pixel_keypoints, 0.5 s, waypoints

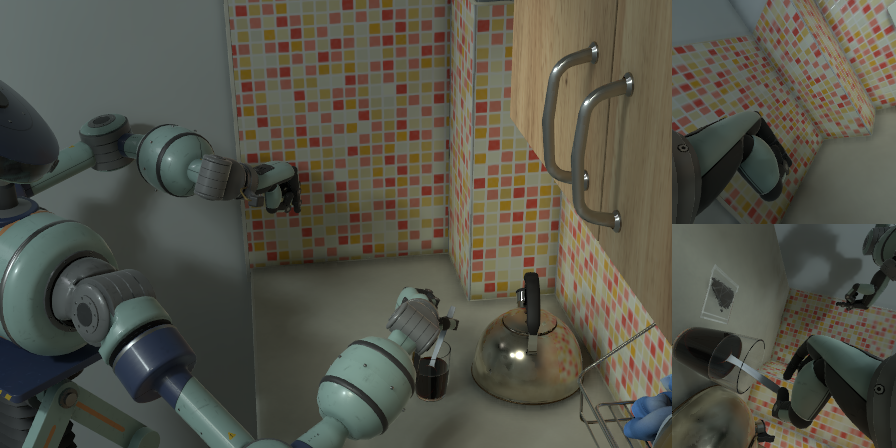R 183 157 1791, 71 9 69, -64 -31 70, 6, tips 18 31 107, 18 60 108, 6 44 68, -10 41 61. L -76 -30 1963, 34 63 70, -54 74 -40, 0, tips 21 -44 80, 17 -48 125, 6 -43 75, -10 -40 66. Camera 1065, -4 -90 -44

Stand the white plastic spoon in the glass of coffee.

R550627489608639486588622494t498486501i498516499m500499506r500499505 Lt500500500i500499500m500500500r500500501
